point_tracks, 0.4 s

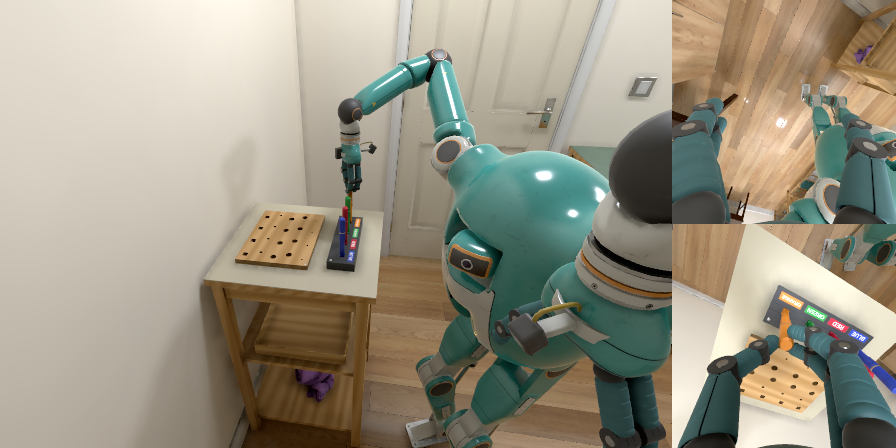R 43 -119 1104, 1 83 55, 35 51 -78, 8, tips 0 -13 145, 12 12 147, -12 12 147. L 206 163 333, 1 83 56, -26 -54 80, 126, tips 0 75 145, 12 -74 147, -12 -74 147. Base. Camera 1525, -1 -83 -55
0: (349.1, 149.4, 1.038)
1: (347.0, 183.6, 1.115)
2: (350.4, 187.4, 1.093)
3: (0.000, -0.013, 0.145)
4: (0.012, 0.012, 0.147)
5: (-0.012, 0.012, 0.147)
10: (603.6, 306.1, 0.266)
11: (501.6, 333.6, 0.391)
12: (620.9, 480.6, 0.274)
13: (0.000, 0.075, 0.145)
14: (0.012, -0.074, 0.147)
15: (-0.012, -0.074, 0.147)
base: (0.000, 0.000, 0.000)

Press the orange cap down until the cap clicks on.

0: (349.0, 150.9, 1.041)
1: (346.2, 184.2, 1.122)
2: (350.9, 189.5, 1.092)
3: (0.000, -0.020, 0.146)
4: (0.012, 0.019, 0.147)
5: (-0.012, 0.019, 0.147)
10: (603.3, 306.2, 0.266)
11: (501.4, 333.6, 0.392)
12: (620.6, 480.6, 0.274)
